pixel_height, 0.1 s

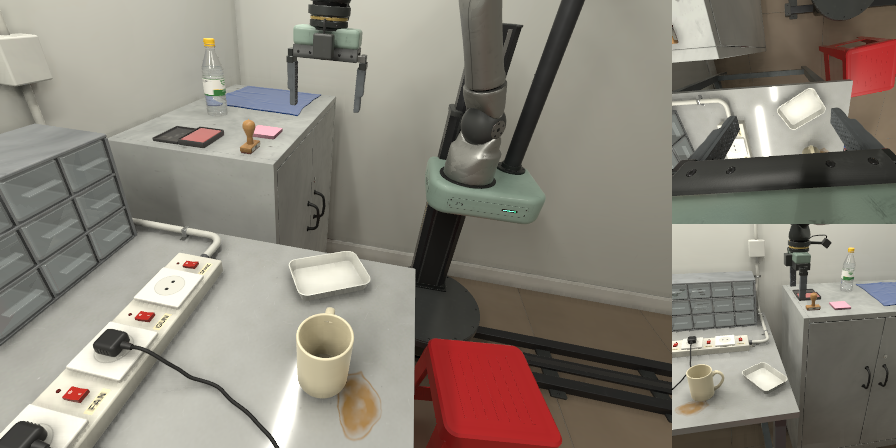R -10 159 661, 0 100 0, 98 0 -19, 110. Camera 482, 4 55 84, 100 -7 0

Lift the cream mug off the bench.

hold
